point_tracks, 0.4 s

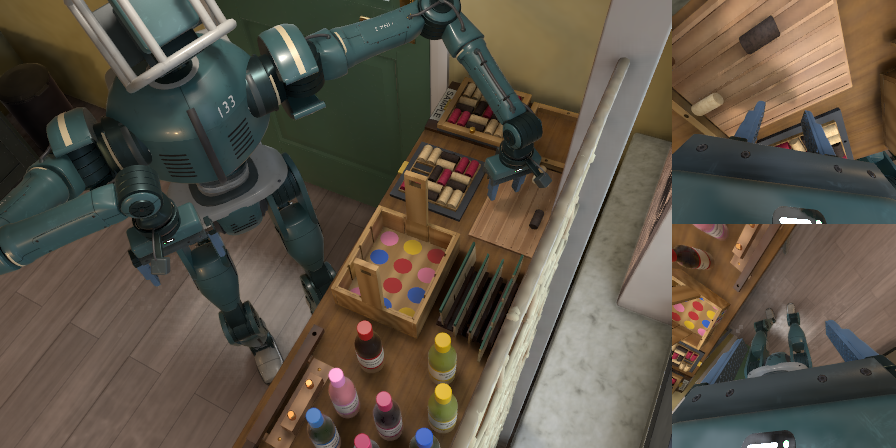R -257 68 1050, 13 55 82, -90 42 -13, 110. L 385 -78 1394, 6 52 85, -94 32 -13, 51. Base. Camera 1221, -13 -55 -82
0: (160.6, 224.2, 0.951)
1: (221.1, 246.5, 1.059)
2: (150.9, 278.4, 1.042)
10: (513.0, 156.8, 1.292)
11: (489.0, 194.0, 1.389)
12: (516.9, 184.2, 1.398)
base: (0.000, 0.000, 0.000)

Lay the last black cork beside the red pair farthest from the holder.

0: (160.5, 224.2, 0.951)
1: (221.0, 246.5, 1.059)
2: (150.9, 278.4, 1.042)
10: (529.9, 165.8, 1.273)
11: (509.1, 207.0, 1.364)
12: (531.1, 189.7, 1.383)
